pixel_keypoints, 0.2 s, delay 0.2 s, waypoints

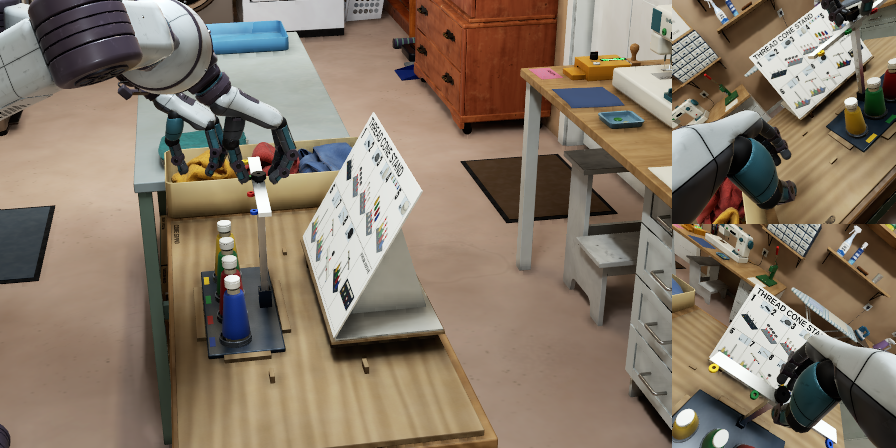R -138 -93 1868, 1 92 40, 98 -8 16, 33, tips 21 31 153, 33 85 155, 9 85 154. L -292 -122 2197, 3 91 40, -100 0 7, 36, tips 22 -30 154, 34 -86 155, 9 -86 155. Base. Camera 971, -2 -91 -41

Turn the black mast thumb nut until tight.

R419325499411427492434413508t500500500i500501499m500501500 L356330500347412500376412500t500500500i500499500m500500500 B500500500
